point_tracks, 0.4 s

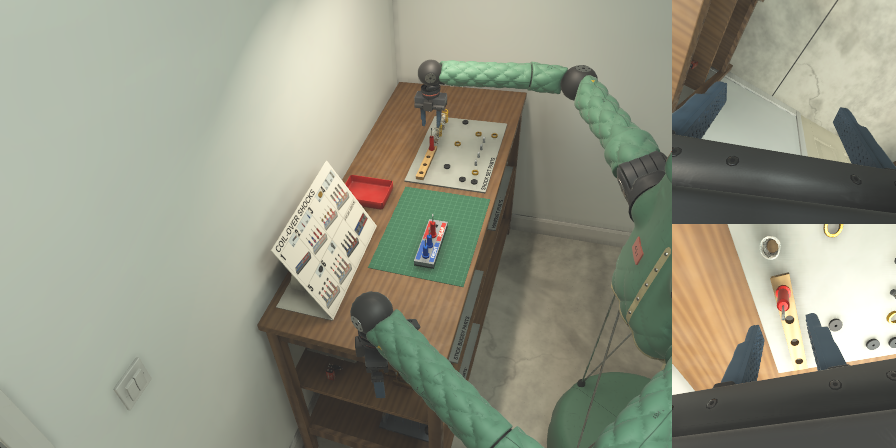R 356 -378 2203, 12 73 67, 92 16 -35, 44. L 100 335 1349, 13 73 67, -3 68 -73, 110. Base. Camera 1395, -12 -73 -67
0: (429.7, 93.7, 2.123)
1: (421.8, 121.1, 2.214)
2: (438.7, 122.8, 2.192)
10: (374.3, 337.7, 1.268)
11: (379.4, 394.4, 1.301)
12: (377.8, 345.5, 1.396)
base: (0.000, 0.000, 0.000)

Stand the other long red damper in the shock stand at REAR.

0: (429.8, 94.7, 2.129)
1: (421.9, 121.9, 2.221)
2: (438.7, 123.6, 2.198)
10: (374.3, 337.9, 1.268)
11: (379.3, 394.6, 1.301)
12: (377.8, 345.6, 1.396)
